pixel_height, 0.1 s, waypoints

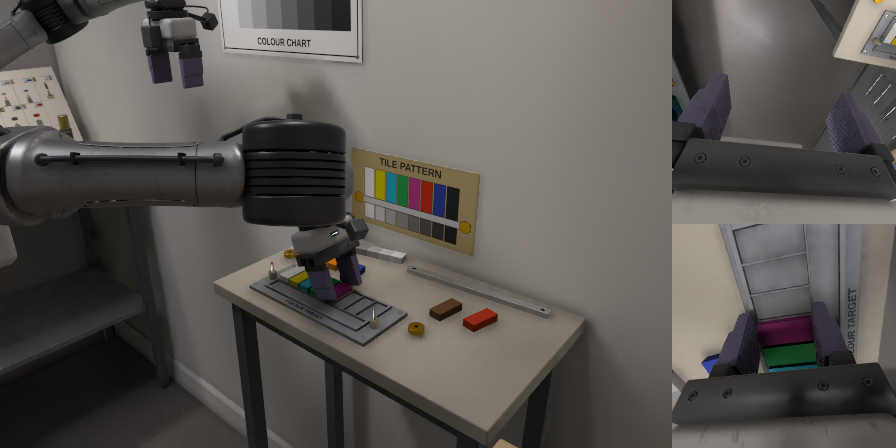R -7 433 762, 26 94 -24, -68 0 -73, 51. L -298 133 1016, 0 100 0, 73 0 -68, 94. Base. Camera 464, -1 39 92, 100 3 0

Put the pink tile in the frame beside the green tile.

R337285030500500500508 L176077331 B501500500
